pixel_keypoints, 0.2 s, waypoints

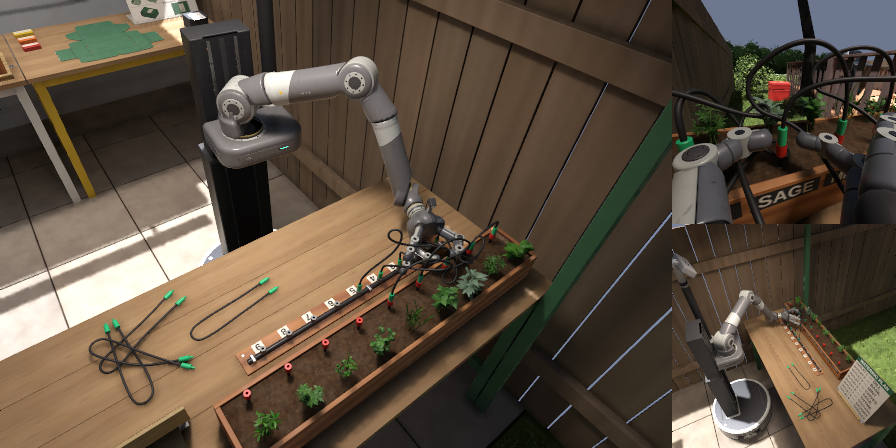R 307 96 1203, 29 69 -66, -95 18 -24, 28, tips 0 -27 158, 30 121 160, 0 25 160, -30 122 160. Base. Camera 1873, 4 -71 -70

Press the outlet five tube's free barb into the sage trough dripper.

R588496501615538503597544502t500499500i500504496m500501500r500510489 B500500500
